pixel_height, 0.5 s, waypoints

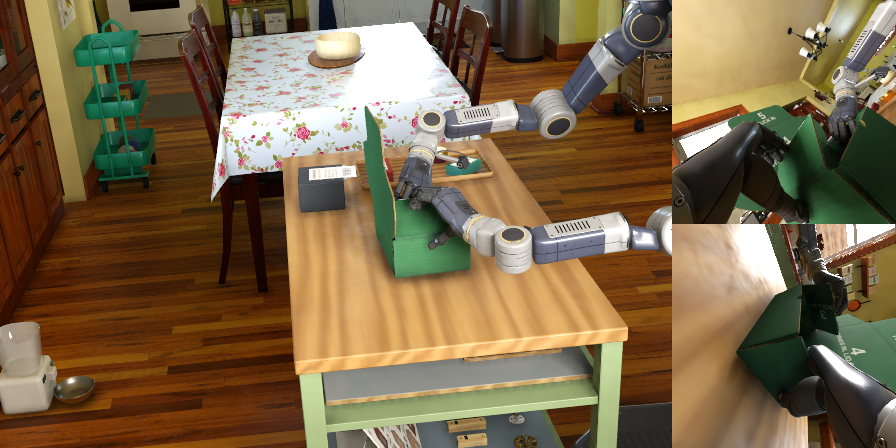R 93 837 1896, -51 83 -22, 11 -19 -98, 6, tips 13 43 123, 23 62 124, 4 66 123, -13 68 122, -27 68 109. L 127 739 1677, -64 48 60, 16 85 -51, 70, tips 15 12 123, 21 -77 129, 4 -68 126, -13 -69 121, -27 -71 109. Base. Camera 866, -3 40 91, 100 7 0

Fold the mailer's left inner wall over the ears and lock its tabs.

R403217029499500500501t501502498i500502499m500505499r500505500l500502500 L423217120485503496498t501499500i500504498m500500500r500500500l500500500 B500500500
